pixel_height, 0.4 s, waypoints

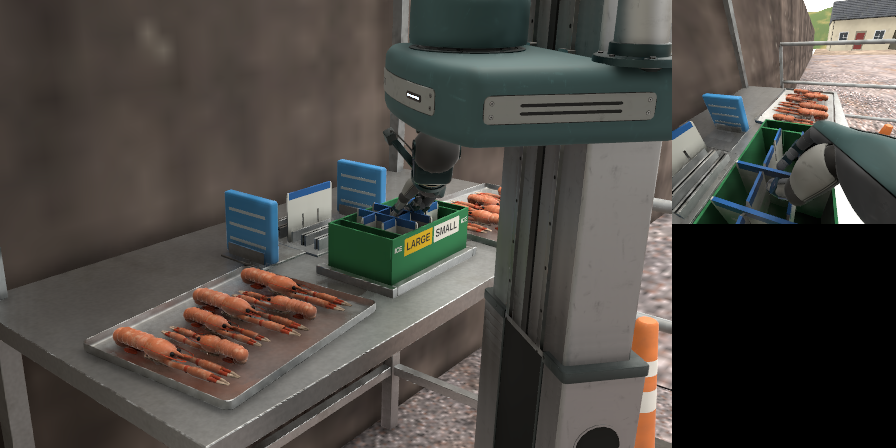R 127 416 1316, -51 76 40, 70 10 71, 7, tips 15 31 124, 15 62 126, 7 44 71. Base. Camera 522, 0 32 95, 100 0 0

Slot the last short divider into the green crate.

R400188150499499500499t500501500i500500500m499499503 B500500500
